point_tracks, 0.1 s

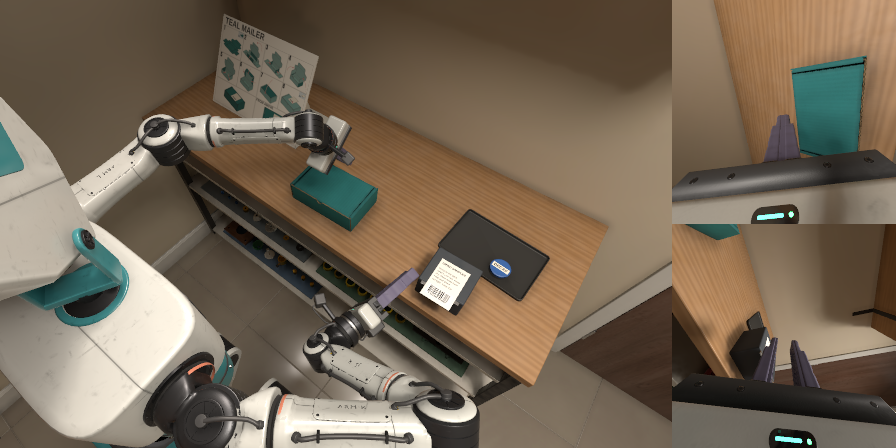R 165 119 844, 75 -54 39, 24 -32 -92, 24. L 32 -178 1027, 35 8 93, -47 88 10, 0. Base. Camera 1701, -2 -56 -83
0: (369.8, 308.5, 0.798)
1: (403.5, 277.3, 0.864)
2: (411.7, 273.6, 0.824)
10: (331.1, 146.9, 0.915)
11: (344.9, 162.0, 1.028)
12: (348.3, 155.5, 1.026)
base: (0.000, 0.000, 0.000)

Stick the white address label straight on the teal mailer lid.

0: (370.7, 320.2, 0.797)
1: (407.5, 291.2, 0.860)
2: (413.9, 286.1, 0.821)
10: (331.1, 147.0, 0.915)
11: (344.8, 162.1, 1.028)
12: (348.2, 155.6, 1.026)
